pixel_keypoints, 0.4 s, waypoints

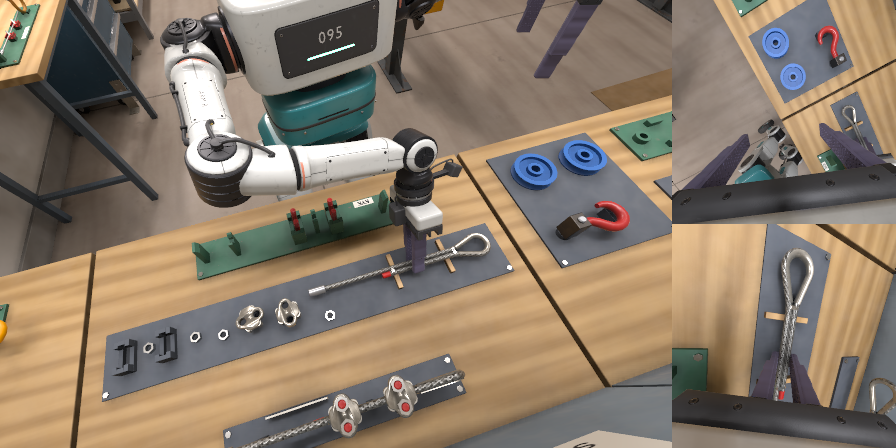R 171 82 659, 17 79 59, 24 55 -80, 21. L 362 -323 554, 4 48 88, -6 88 -48, 128. Base. Camera 646, -5 -48 -87

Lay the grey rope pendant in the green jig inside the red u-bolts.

R577460376571525395576535421 L739127500 B500500500
